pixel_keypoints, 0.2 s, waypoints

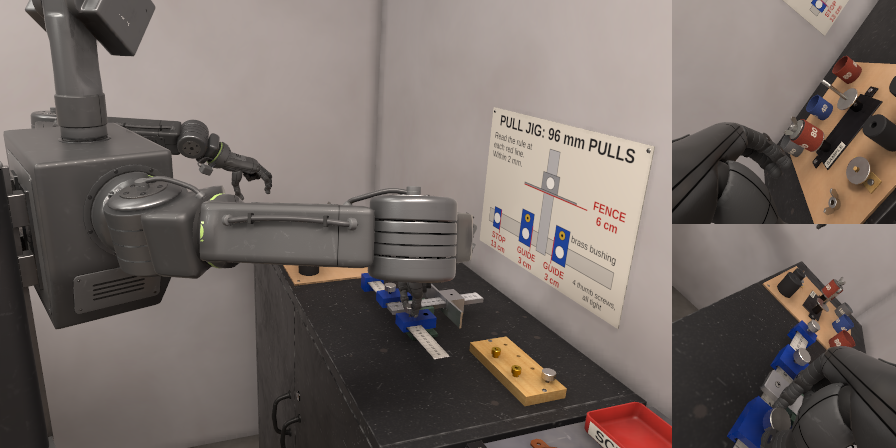R 133 148 1042, 1 94 35, -30 -33 90, 9, tips 11 24 105, 14 53 106, 6 37 59, -8 34 53, -17 33 48. L -204 -78 1442, 17 80 57, -94 30 -14, 53, tips 12 -6 104, 20 -72 105, 5 -72 106, -8 -34 56, -18 -33 50. Base. Camera 561, 2 -95 -33

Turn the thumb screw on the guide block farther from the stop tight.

R575529500577628497568615502t503498500i499502500m500500499r500500500l500500500 L405389500t500500500i500500500m500500500l500500500 B500500500
